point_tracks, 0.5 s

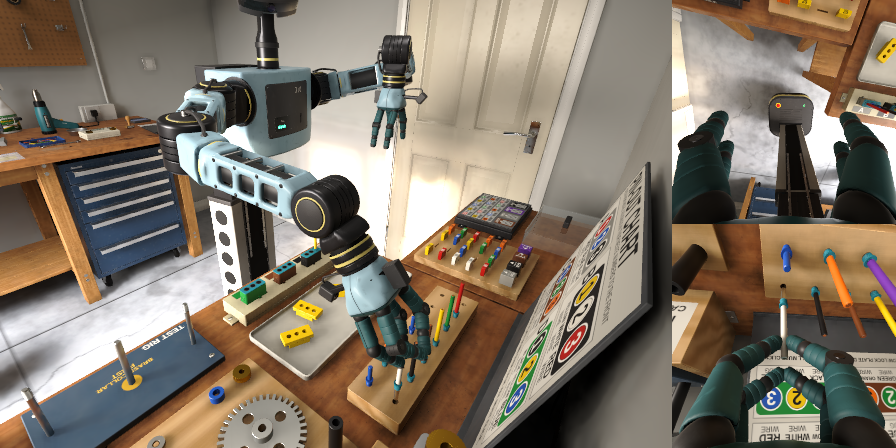R 98 167 446, 50 86 6, 55 -37 75, 2, tips 19 -9 131, 19 9 131, -19 5 126, -19 -5 126. L 148 -240 959, -2 89 46, -48 39 -78, 112, tips 19 66 131, 19 -66 131, -19 -66 131, -19 66 131. Base. Camera 482, 2 -89 -46
0: (364.3, 272.6, 0.439)
1: (406.7, 356.9, 0.438)
2: (413.2, 346.1, 0.454)
3: (0.019, -0.009, 0.131)
4: (0.019, 0.009, 0.131)
5: (-0.019, 0.005, 0.126)
6: (-0.019, -0.005, 0.126)
10: (391.9, 91.8, 0.904)
11: (378.9, 142.3, 0.908)
12: (395.9, 133.0, 1.011)
13: (0.019, 0.066, 0.131)
14: (0.019, -0.066, 0.131)
15: (-0.019, -0.066, 0.131)
16: (-0.019, 0.066, 0.131)
base: (0.000, 0.000, 0.000)

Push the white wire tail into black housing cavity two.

0: (363.8, 203.1, 0.409)
1: (409.5, 293.0, 0.409)
2: (415.8, 284.5, 0.424)
3: (0.019, -0.001, 0.128)
4: (0.019, -0.004, 0.125)
5: (-0.019, -0.012, 0.114)
6: (-0.019, 0.012, 0.114)
